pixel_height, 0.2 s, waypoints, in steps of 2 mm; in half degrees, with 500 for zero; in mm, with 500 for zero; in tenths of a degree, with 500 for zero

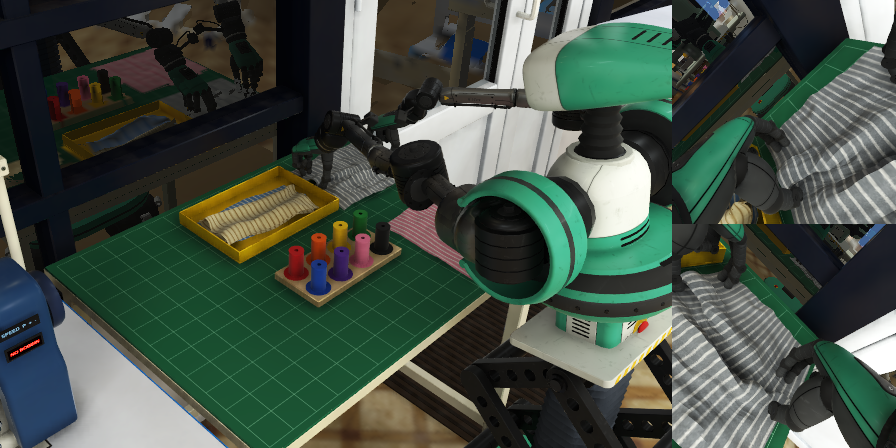R 148 949 1678, 0 100 0, -84 0 54, 32, tips 15 24 124, 24 70 125, 6 70 125, -10 40 66, -21 39 59. L -13 949 1569, -1 100 2, 62 3 -79, 56, tips 14 -12 124, 24 -83 126, 6 -83 125, -10 -41 66, -21 -39 60. Base. Camera 1764, 2 57 82, 100 -4 0

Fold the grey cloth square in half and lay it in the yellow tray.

R379155408500500500499t500501500i500500500m500500500r500500500l500500500 L314176407500500500499t502499500i500500500m500500500r500500499l500500500 B500500500
